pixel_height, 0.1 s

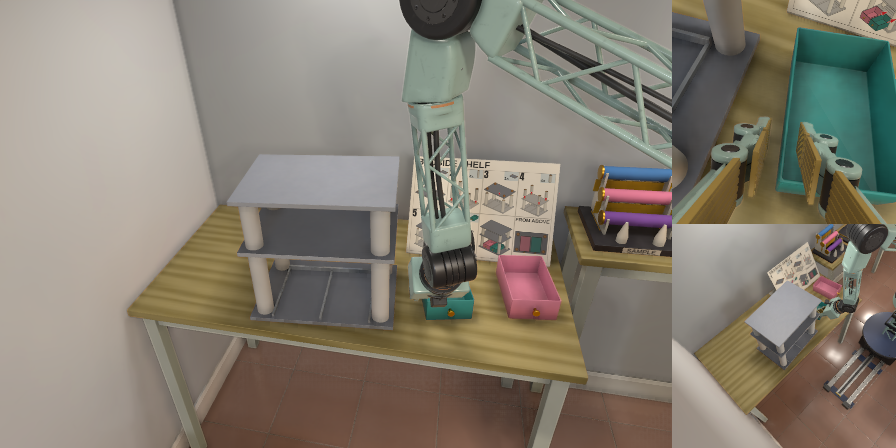R 191 816 928, 1 77 63, 100 0 -1, 30. Base. Camera 876, -3 54 84, 100 5 0

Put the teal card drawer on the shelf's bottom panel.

R424292060500501500470 B500500500
